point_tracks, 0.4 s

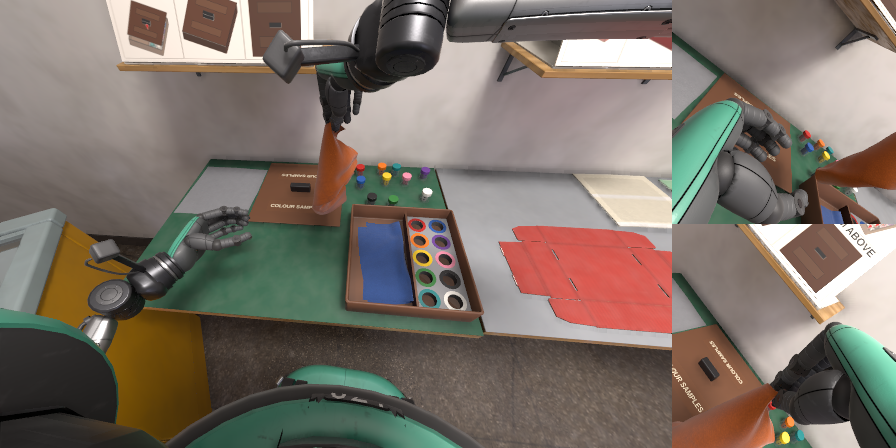R -6 -174 383, -6 37 93, -37 -87 32, 0, tips 12 42 125, 20 49 125, 3 51 126, -12 47 121, -28 49 110. L -194 3 468, 93 -16 33, 34 73 -59, 45, tips 15 -17 124, 21 -77 126, 4 -77 126, -13 -77 122, -28 -79 110. Base. Head 8 46. Camera 560, -1 -62 -78
0: (336.6, 42.7, 0.272)
1: (333.8, 125.4, 0.380)
2: (329.6, 116.9, 0.386)
3: (0.012, 0.042, 0.125)
4: (0.020, 0.049, 0.125)
5: (0.003, 0.051, 0.126)
6: (-0.012, 0.047, 0.121)
7: (-0.028, 0.049, 0.110)
10: (175.3, 234.6, 0.429)
11: (243.6, 236.1, 0.449)
12: (240.8, 213.3, 0.487)
13: (0.015, -0.017, 0.124)
14: (0.021, -0.077, 0.126)
15: (0.004, -0.077, 0.126)
16: (-0.013, -0.077, 0.122)
17: (-0.028, -0.079, 0.110)
base: (0.000, 0.000, 0.000)
head: (0.140, 0.803)

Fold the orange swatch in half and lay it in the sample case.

0: (342.5, 42.9, 0.269)
1: (334.1, 123.3, 0.379)
2: (327.0, 115.3, 0.383)
3: (0.017, 0.063, 0.117)
4: (0.019, 0.037, 0.120)
5: (0.004, 0.045, 0.123)
10: (175.3, 234.4, 0.429)
11: (243.6, 235.8, 0.449)
12: (240.8, 213.1, 0.487)
13: (0.015, -0.018, 0.124)
head: (0.141, 0.803)
